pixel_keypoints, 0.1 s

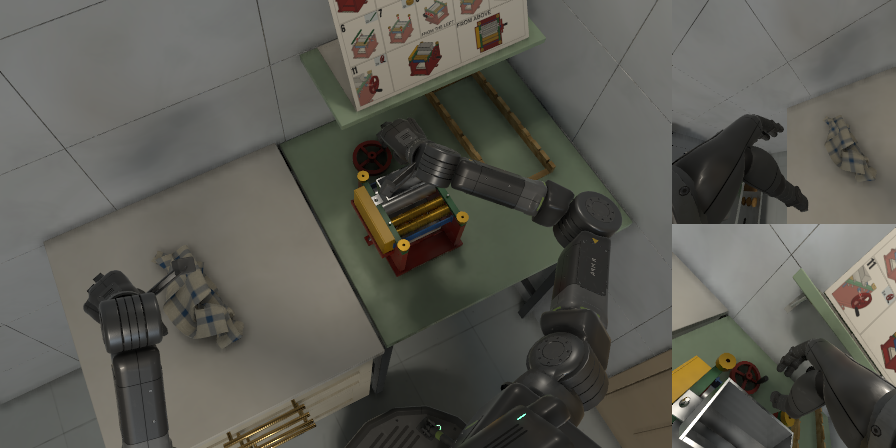R 129 -166 1333, 3 12 99, -55 -83 12, 30, tips 15 24 124, 23 69 125, 6 70 125, -10 40 66, -22 39 60. L -327 136 985, 3 42 91, 74 60 -30, 96, tips 15 12 123, 21 -106 124, 4 -106 125, -13 -107 122, -28 -104 102. Base. Camera 1329, -3 -42 -91

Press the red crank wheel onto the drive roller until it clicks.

R551363533557401529543373531t500500500i500501500m500500500r500500500l500500500 L276586500t500500500 B500500500
